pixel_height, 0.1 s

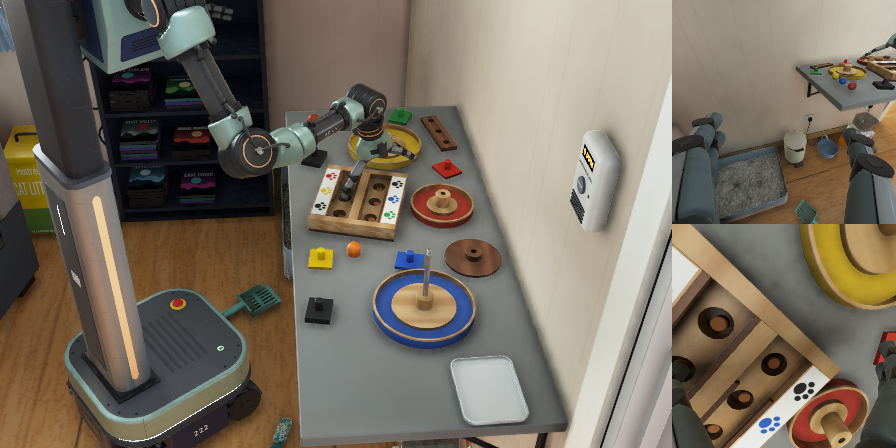R 108 1178 1627, 17 98 12, 80 -21 57, 126, tips 0 -102 125, 12 99 131, -12 100 130. L -334 1075 2239, 93 34 -17, -21 8 -98, 126, tips 0 75 145, 12 -74 147, -12 -74 147. Base. Camera 1213, 0 63 78, 100 0 0

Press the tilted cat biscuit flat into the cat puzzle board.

R379180033501500499500i500503497m500502498 L219026138500500500500 B500500500
